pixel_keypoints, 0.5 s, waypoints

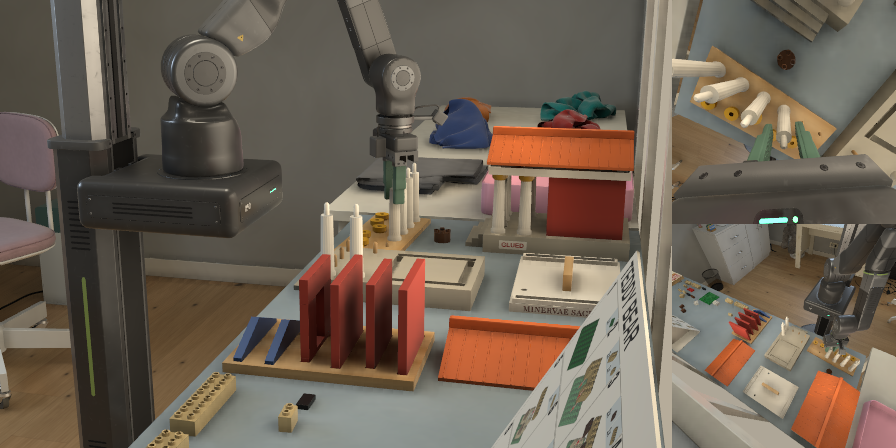R 110 -54 1788, 1 96 26, 34 25 -91, 31. Base. Camera 521, -1 -96 -27

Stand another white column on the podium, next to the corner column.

R557362500555453492559457508
